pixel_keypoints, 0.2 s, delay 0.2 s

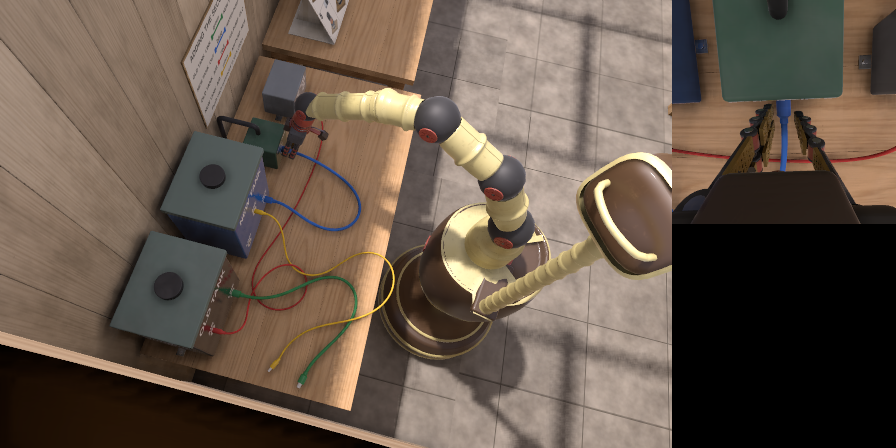R -158 -262 1582, -28 29 91, 25 -90 36, 30. Base. Camera 1454, 5 -36 -93

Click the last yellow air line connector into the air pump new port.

R475361461462396462465377462 B500500500
